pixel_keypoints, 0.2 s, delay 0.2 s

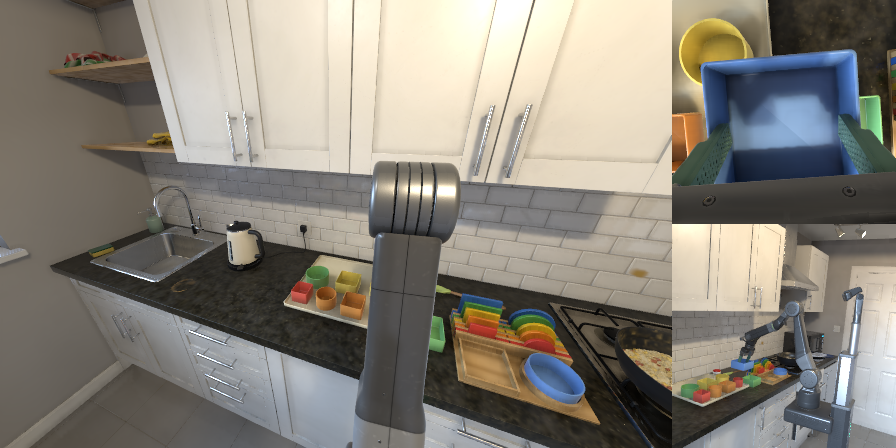R 245 212 777, 11 73 68, 95 13 -29, 92. Base. Camera 691, 0 -92 -40

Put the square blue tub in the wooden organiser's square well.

R612589385583613403625627392
